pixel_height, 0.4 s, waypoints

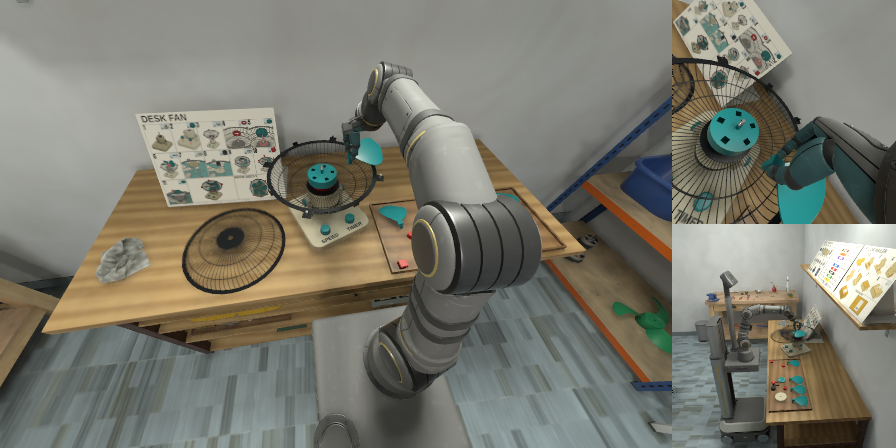R 39 358 508, -1 100 -7, -39 6 92, 4, tips 13 27 104, 13 50 105, 5 37 53. Base. Head -9 53. Camera 607, 0 79 61, 100 0 0

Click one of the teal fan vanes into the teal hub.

R332156233507526499496t501515495i503486495m500500500 B500501500 E498498
